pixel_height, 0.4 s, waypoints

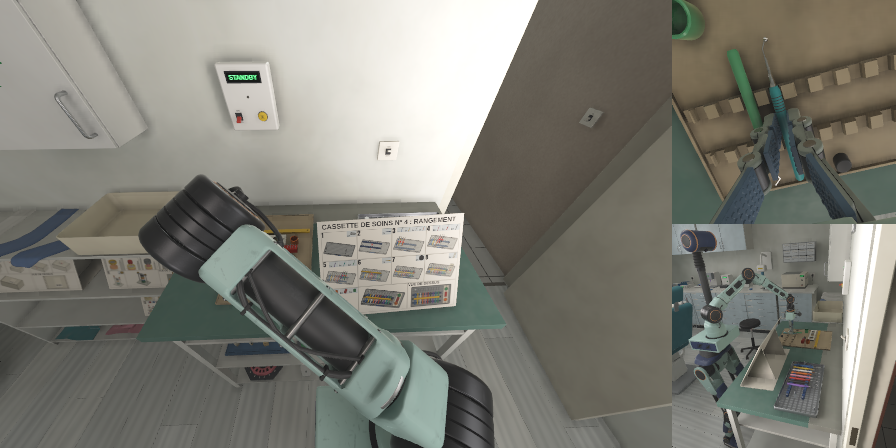R -278 647 437, 0 100 0, 100 0 4, 10. Base. Camera 683, 0 69 73, 100 0 0

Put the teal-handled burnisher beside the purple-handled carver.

R257261076500500500497 B500500500
